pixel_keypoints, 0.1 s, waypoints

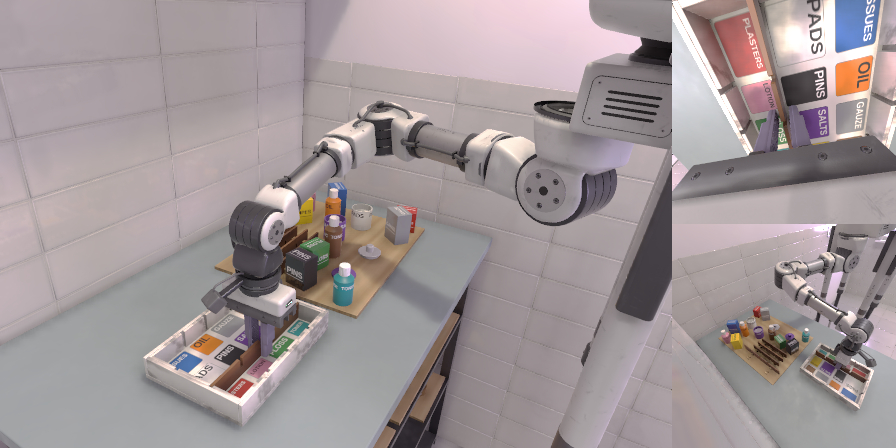R -127 203 780, -5 89 44, -89 -25 39, 16. Base. Camera 562, 6 -90 -44

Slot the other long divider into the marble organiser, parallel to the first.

R423520504433618502415609503 B500500500
